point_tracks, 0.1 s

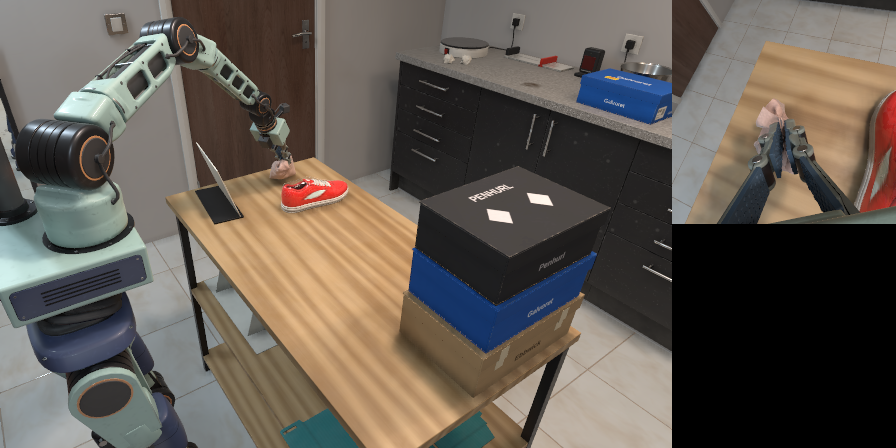R -167 -212 1587, 20 45 87, 92 22 -32, 6. Base. Camera 762, 2 -84 -53
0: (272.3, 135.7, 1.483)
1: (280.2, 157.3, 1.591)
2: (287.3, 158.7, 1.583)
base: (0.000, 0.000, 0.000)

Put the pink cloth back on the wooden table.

0: (273.4, 145.6, 1.502)
1: (280.8, 166.1, 1.611)
2: (288.1, 167.6, 1.602)
